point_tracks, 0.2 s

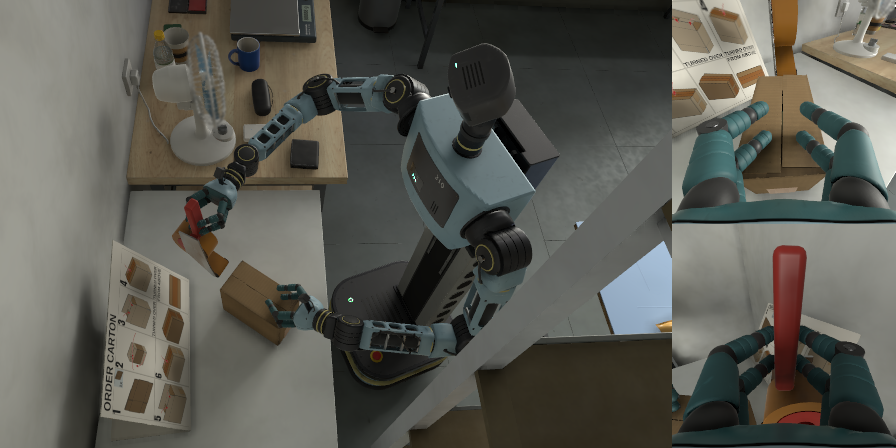R -337 0 1334, -46 75 -47, -88 -43 18, 15, tips 19 -13 129, 19 17 130, -19 16 130, -19 -15 130. L -151 197 1419, -82 -28 50, 54 -69 49, 32, tips 19 24 131, 19 -24 131, -19 -22 130, -19 22 130. Base. Camera 1489, 10 -51 -85
0: (223.9, 187.4, 1.390)
1: (202.3, 226.2, 1.331)
2: (190.4, 220.0, 1.337)
3: (0.019, -0.013, 0.129)
4: (0.019, 0.017, 0.130)
5: (-0.019, 0.016, 0.130)
6: (-0.019, -0.015, 0.130)
10: (313.8, 316.2, 1.358)
11: (282.6, 291.6, 1.431)
12: (270.9, 306.7, 1.406)
13: (0.019, 0.024, 0.131)
14: (0.019, -0.024, 0.131)
15: (-0.019, -0.022, 0.130)
16: (-0.019, 0.022, 0.130)
base: (0.000, 0.000, 0.000)

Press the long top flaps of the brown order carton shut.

0: (223.2, 188.4, 1.416)
1: (195.7, 222.2, 1.354)
2: (189.5, 218.9, 1.361)
3: (0.019, 0.015, 0.113)
4: (0.019, -0.027, 0.097)
5: (-0.019, -0.028, 0.095)
6: (-0.019, 0.029, 0.096)
10: (313.7, 317.6, 1.364)
11: (282.9, 293.1, 1.438)
12: (271.1, 308.2, 1.413)
14: (0.019, -0.024, 0.132)
15: (-0.019, -0.024, 0.132)
16: (-0.019, 0.024, 0.132)
